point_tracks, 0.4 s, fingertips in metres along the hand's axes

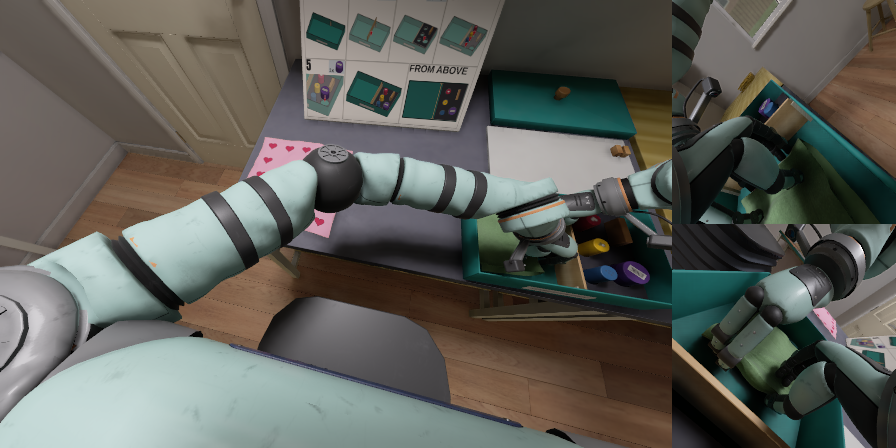R 412 5 484, 3 40 92, -98 -16 10, 22, tips 13 22 104, 18 58 105, 3 55 105. L 399 69 454, 18 42 89, -97 -10 24, 23, tips 13 -22 105, 18 -58 105, 3 -57 105. Base. Head 13 54. Camera 489, -5 -40 -91
0: (580.2, 197.2, 0.374)
1: (536.3, 226.7, 0.482)
2: (515.6, 223.5, 0.486)
3 thumb: (0.013, 0.022, 0.104)
4 index: (0.018, 0.058, 0.105)
5 middle: (0.003, 0.055, 0.105)
10: (578.4, 235.1, 0.348)
11: (519.3, 255.6, 0.460)
12: (544.4, 258.5, 0.449)
13 thumb: (0.013, -0.022, 0.105)
14 index: (0.018, -0.058, 0.105)
15 middle: (0.003, -0.057, 0.105)
base: (0.000, 0.000, 0.000)
head: (0.227, 0.948)

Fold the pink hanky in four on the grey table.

0: (581.8, 195.4, 0.370)
1: (538.0, 225.6, 0.478)
2: (515.5, 222.2, 0.482)
3 thumb: (0.012, 0.021, 0.105)
4 index: (0.018, 0.059, 0.105)
5 middle: (0.003, 0.058, 0.105)
10: (580.9, 232.9, 0.341)
11: (519.9, 254.2, 0.454)
12: (546.4, 257.1, 0.443)
13 thumb: (0.013, -0.020, 0.104)
14 index: (0.018, -0.058, 0.106)
15 middle: (0.004, -0.059, 0.105)
